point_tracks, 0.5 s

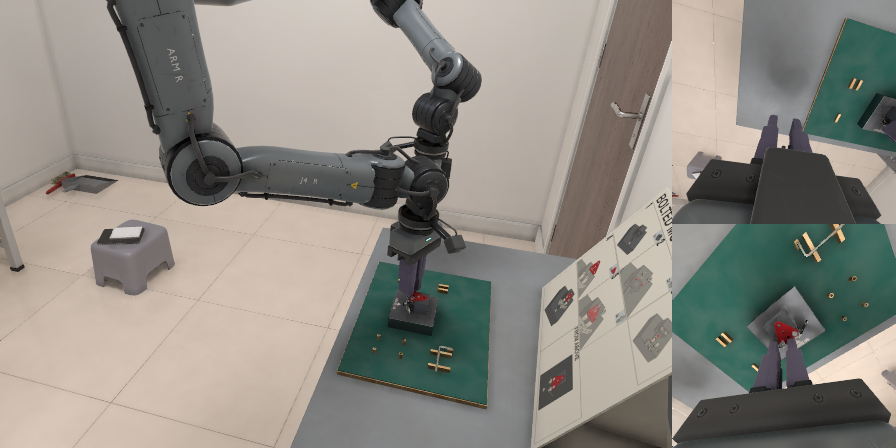R 137 111 952, -3 87 49, -69 34 -64, 12. L 188 -35 1111, -3 87 49, -22 47 -85, 20. Base. Camera 629, 3 -87 -49
0: (415.9, 226.8, 0.894)
1: (414.2, 279.7, 0.963)
2: (403.8, 286.9, 0.942)
10: (428.7, 154.7, 1.052)
11: (421.5, 211.0, 1.094)
12: (422.8, 202.8, 1.128)
base: (0.000, 0.000, 0.000)

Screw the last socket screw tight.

0: (415.8, 226.8, 0.894)
1: (412.2, 281.0, 0.959)
2: (405.7, 285.5, 0.946)
10: (428.7, 154.6, 1.052)
11: (421.5, 210.9, 1.094)
12: (422.9, 202.8, 1.127)
